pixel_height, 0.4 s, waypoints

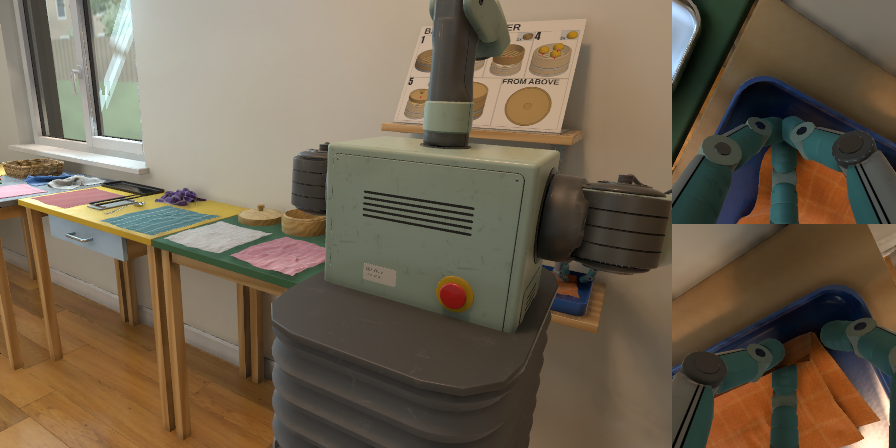R 629 454 1134, 20 93 32, -1 33 -95, 20, tips 0 -9 147, 31 18 145, -8 5 147. L 436 453 1256, 20 93 32, 85 -33 41, 0, tips 0 5 147, 3 -3 148, -11 -6 147. Base. Camera 484, 1 28 96, 100 -3 0

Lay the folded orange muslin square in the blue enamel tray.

R567276026500500501497t500490500i480489501m492504500 L480256030500500500544t500472479i465522465m534520470 B500500500
